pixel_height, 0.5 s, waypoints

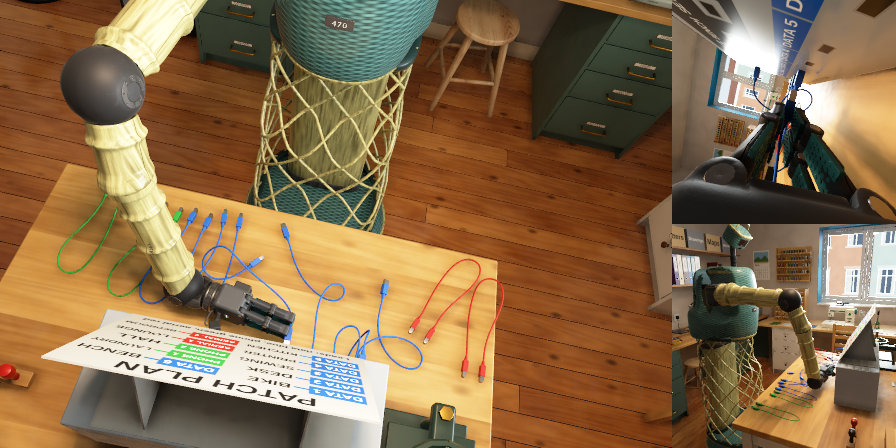R 16 1076 363, 94 0 -33, 0 100 0, 11. Base. Camera 1146, 10 86 49, 99 -12 0

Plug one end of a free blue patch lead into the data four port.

R283337060500502501495
